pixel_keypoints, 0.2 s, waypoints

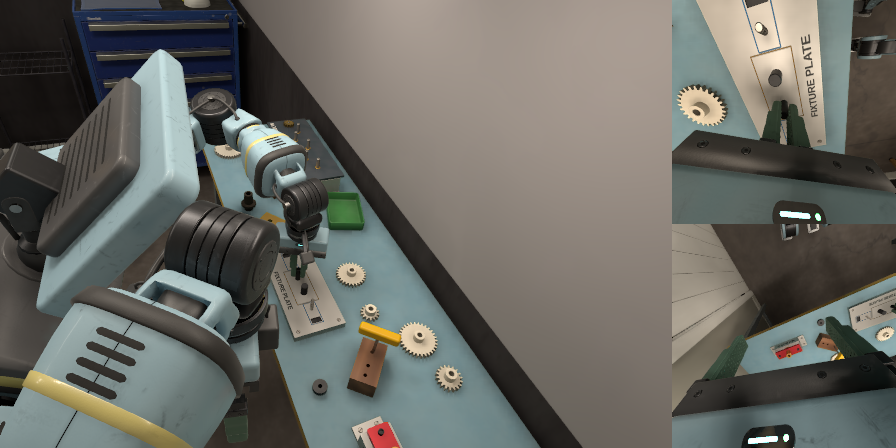R -113 175 487, -11 73 67, -19 -68 71, 110. L -84 105 964, -12 73 67, -99 -13 -3, 10. Base. Camera 777, 11 -73 -67

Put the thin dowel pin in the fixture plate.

R395635501 L465514504457569504466571504 B500500500
